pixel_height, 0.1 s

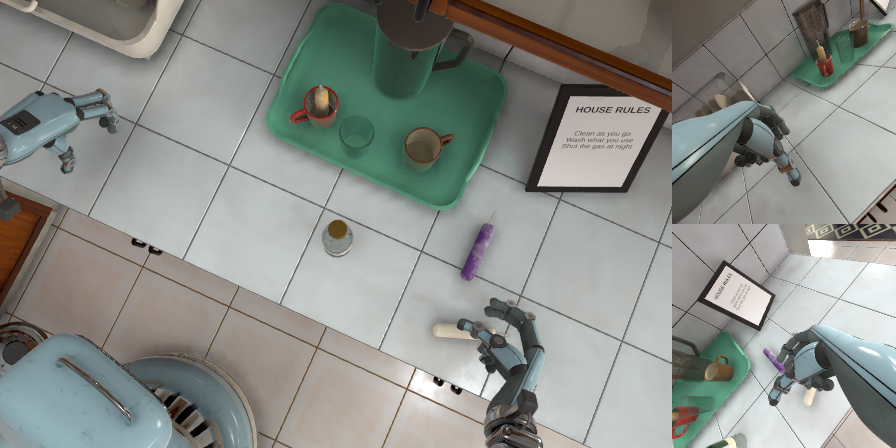R 223 903 -8, -63 39 67, 73 59 34, 57, tips 16 49 128, 26 123 127, 6 123 127, -9 63 71, -21 61 63. L -392 914 264, -3 98 -18, -59 -16 -79, 75, tips 16 -43 128, 25 -135 128, 7 -135 128, -9 -63 71, -20 -61 63. Camera 1049, 0 99 15, 100 0 0

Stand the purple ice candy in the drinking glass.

R494289115485492504488t500506500i500497500m500497499r500500499l501500499 L086143135500500500499t500500500i500500500m500500500r500500500l501500500
